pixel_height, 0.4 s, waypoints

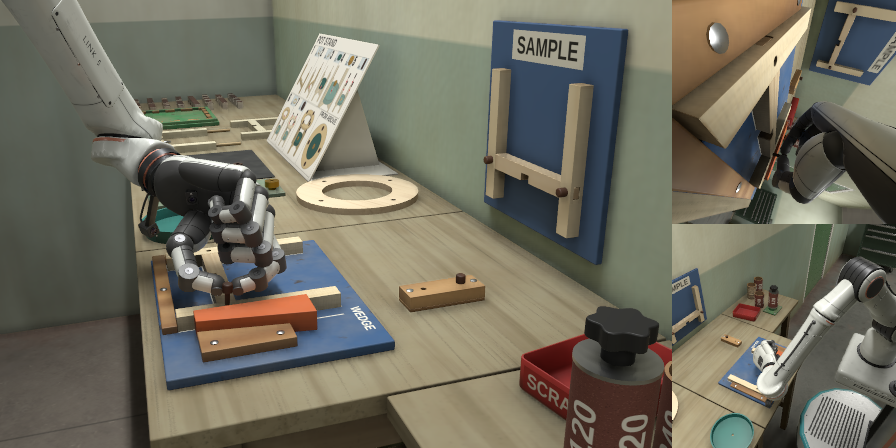R -128 318 692, 11 43 -90, 99 0 12, 0, tips 24 52 154, 27 78 157, 9 63 96, -14 59 85, -31 57 77. Base. Camera 362, -1 33 94, 100 2 0

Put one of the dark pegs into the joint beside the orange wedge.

R229293041500500500501t500502500i500498499m500500500r499500500l500500500 B500500500
